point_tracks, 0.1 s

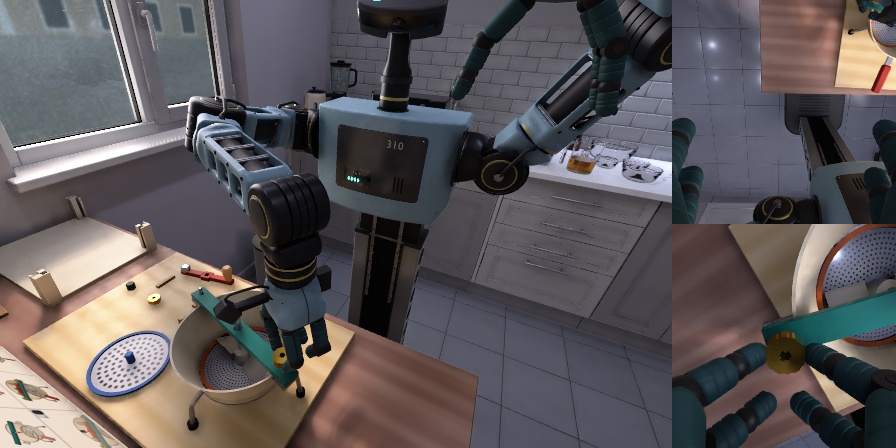R -58 174 444, -4 86 51, -54 -44 72, 22, tips 19 -18 131, 19 20 131, -19 12 129, -19 -13 129. L 200 -138 330, -4 86 51, -90 -26 36, 112, tips 19 66 131, 19 -66 131, -19 -66 131, -19 66 131. Base. Camera 1422, 4 -86 -51
0: (290.9, 281.5, 0.383)
1: (300.7, 358.6, 0.429)
2: (287.2, 336.8, 0.459)
3: (0.019, -0.018, 0.131)
4: (0.019, 0.020, 0.131)
5: (-0.019, 0.012, 0.129)
6: (-0.019, -0.013, 0.129)
10: (576.7, -61.3, 0.269)
11: (461.3, 84.3, 0.354)
12: (603.3, 97.9, 0.306)
13: (0.019, 0.066, 0.131)
14: (0.019, -0.066, 0.131)
15: (-0.019, -0.066, 0.131)
16: (-0.019, 0.066, 0.131)
base: (0.000, 0.000, 0.000)

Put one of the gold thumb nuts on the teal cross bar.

0: (292.0, 285.7, 0.385)
1: (299.1, 357.9, 0.436)
2: (290.4, 343.8, 0.456)
3: (0.019, -0.016, 0.130)
4: (0.020, 0.017, 0.130)
5: (-0.019, 0.015, 0.130)
6: (-0.019, -0.017, 0.130)
10: (576.5, -61.2, 0.269)
11: (461.3, 84.4, 0.354)
12: (603.3, 97.8, 0.306)
